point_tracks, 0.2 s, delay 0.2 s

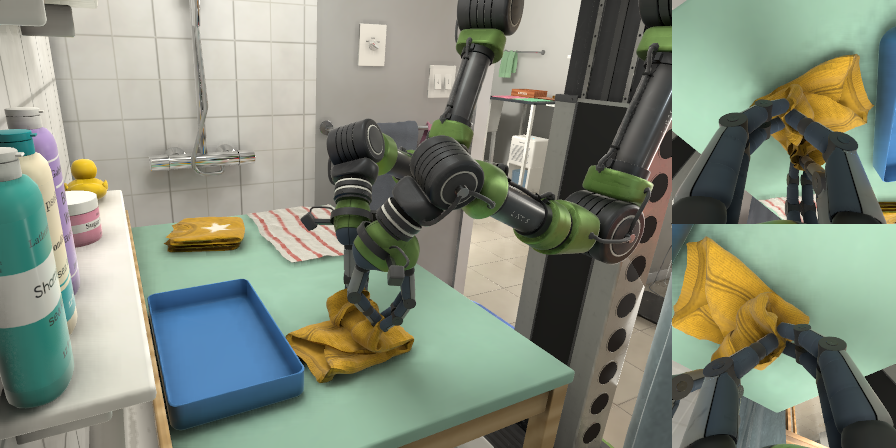R 33 105 781, 5 94 34, 17 -34 93, 0, tips 0 -14 143, 12 1 146, -12 2 146. L 68 137 693, 0 91 41, -100 -1 2, 0, tips 0 9 144, 12 -3 146, -12 -4 147. Base. Camera 1238, 3 -94 -34
0: (351.8, 217.9, 0.741)
1: (354.0, 288.9, 0.772)
2: (355.5, 283.4, 0.791)
3: (0.000, -0.014, 0.143)
4: (0.012, 0.001, 0.146)
5: (-0.012, 0.002, 0.146)
10: (385.3, 243.3, 0.643)
11: (374.5, 315.9, 0.693)
12: (388.1, 316.1, 0.693)
13: (0.000, 0.009, 0.144)
14: (0.012, -0.003, 0.146)
15: (-0.012, -0.004, 0.147)
base: (0.000, 0.000, 0.000)

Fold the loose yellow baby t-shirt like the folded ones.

0: (352.5, 200.8, 0.733)
1: (366.6, 269.1, 0.774)
2: (368.2, 262.5, 0.792)
3: (0.000, 0.014, 0.128)
4: (0.012, -0.021, 0.132)
5: (-0.012, -0.022, 0.132)
10: (391.9, 223.7, 0.639)
11: (393.7, 292.9, 0.700)
12: (407.2, 291.8, 0.697)
13: (0.000, -0.020, 0.126)
14: (0.012, 0.020, 0.132)
15: (-0.012, 0.021, 0.132)
